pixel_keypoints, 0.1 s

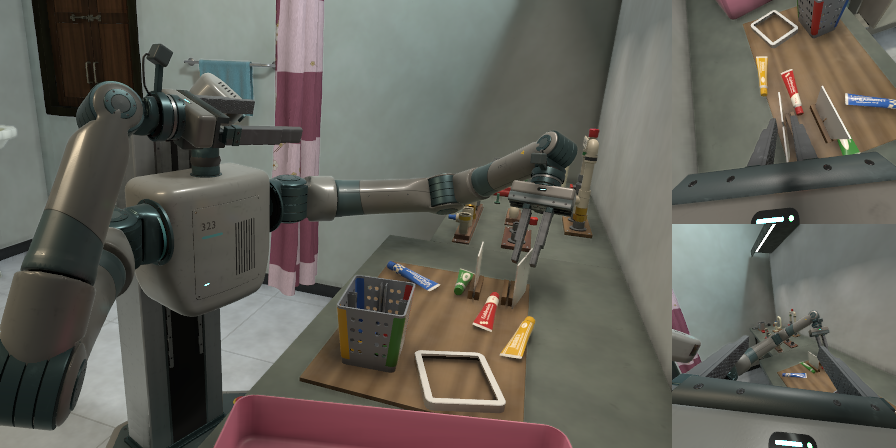R -111 -173 859, 73 -11 68, 64 46 -61, 128. L 398 73 1088, -34 92 -21, -84 -19 51, 26. Base. Camera 486, 4 -95 -30

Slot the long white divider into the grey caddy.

R369341500409323500459367500 L701473499681549493691552505
